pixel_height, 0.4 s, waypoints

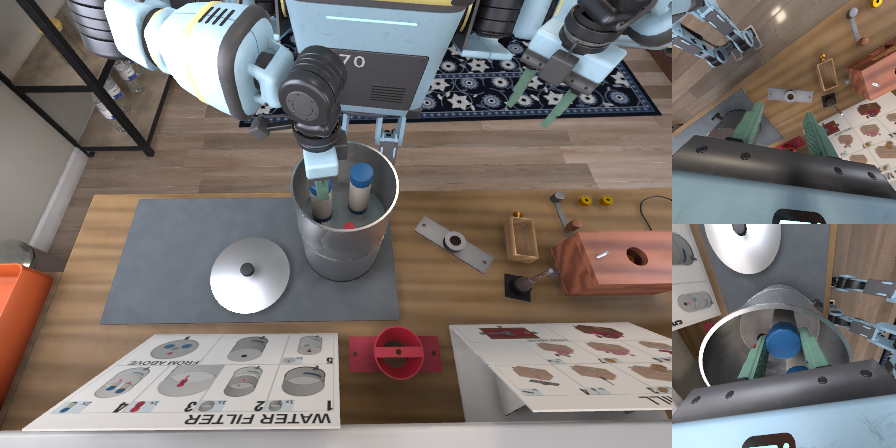R -27 472 323, 0 100 0, -15 0 99, 43. L 340 384 418, 0 100 0, 70 0 -71, 56. Base. Camera 750, 0 89 45, 100 0 0

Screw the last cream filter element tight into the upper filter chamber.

R319185267500604500490 L531108366
